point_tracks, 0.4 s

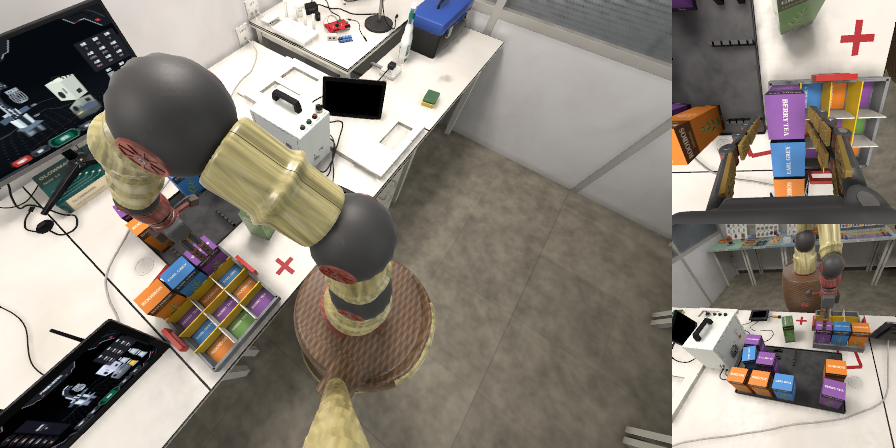R -427 66 819, -2 45 89, 79 55 -26, 75. Base. Camera 955, 0 -45 -89
0: (174.5, 227.6, 0.712)
1: (184.9, 235.9, 0.832)
2: (205.2, 253.6, 0.807)
base: (0.000, 0.000, 0.000)

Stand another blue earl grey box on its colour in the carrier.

0: (156.9, 190.7, 0.711)
1: (170.0, 204.5, 0.830)
2: (189.8, 221.2, 0.805)
